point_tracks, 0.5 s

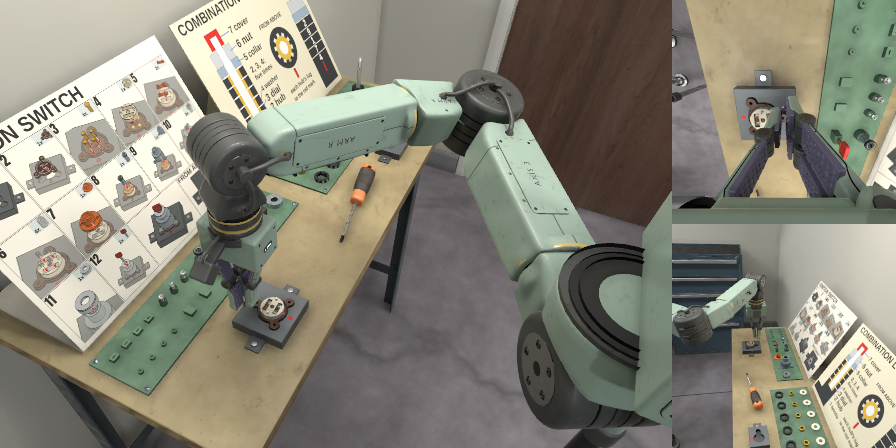R -127 99 701, -5 70 71, -91 -33 26, 4. Base. Camera 1457, 4 -71 -71
0: (237.3, 234.3, 0.616)
1: (252.4, 295.7, 0.698)
2: (237.8, 289.5, 0.704)
base: (0.000, 0.000, 0.000)

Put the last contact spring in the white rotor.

0: (260.1, 236.2, 0.633)
1: (271.6, 295.4, 0.715)
2: (259.6, 290.5, 0.721)
